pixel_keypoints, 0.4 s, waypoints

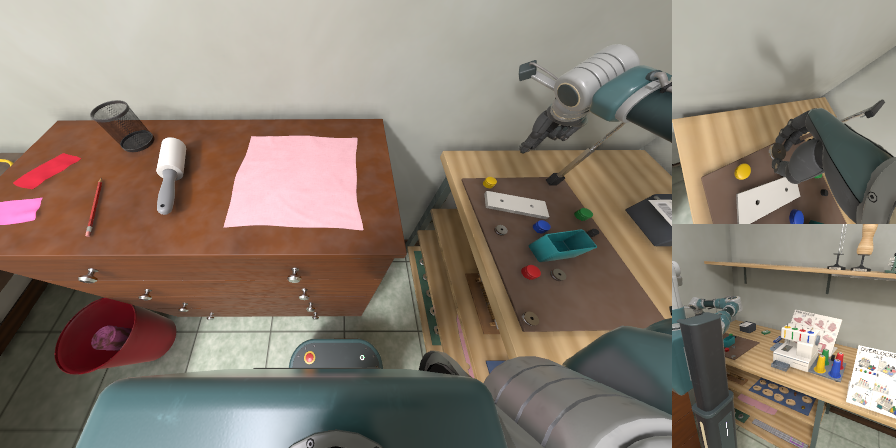R 498 -204 576, 1 52 86, 77 -55 32, 19, tips 15 28 124, 24 63 126, 6 60 125, -10 42 56, -22 42 51. Base. Head 0 59. Camera 542, 0 -52 -86

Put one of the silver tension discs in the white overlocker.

R746234332695333364697325363t500509498i499495499m500496499r500500500l501499500 B500500500
